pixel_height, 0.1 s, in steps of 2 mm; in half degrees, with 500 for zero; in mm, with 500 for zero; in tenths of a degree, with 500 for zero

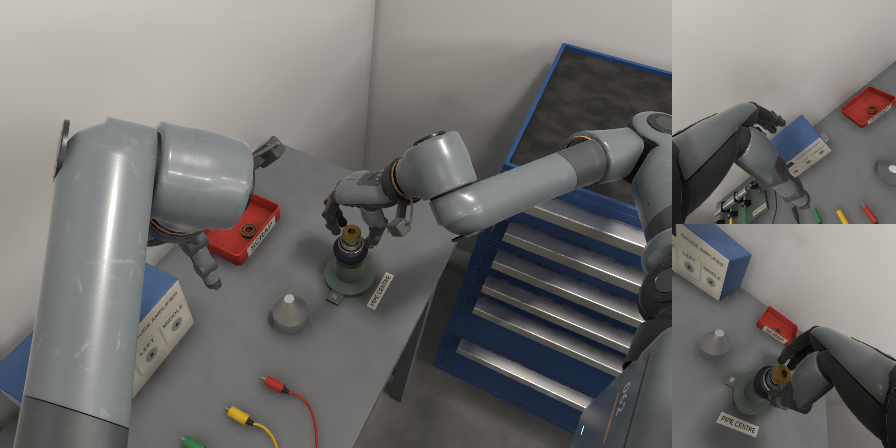R 39 654 529, -1 100 0, -83 -1 55, 41, tips 16 18 124, 26 75 125, 6 75 125, -13 40 66. L -179 484 356, 0 100 0, 85 0 -53, 96, tips 17 13 122, 29 -106 123, 6 -107 125, -18 -107 121. Base. Camera 1633, 1 77 64, 100 -1 0

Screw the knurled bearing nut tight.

R351230489t500500500i500500500m500500500r500500500 L170254575 B500500500
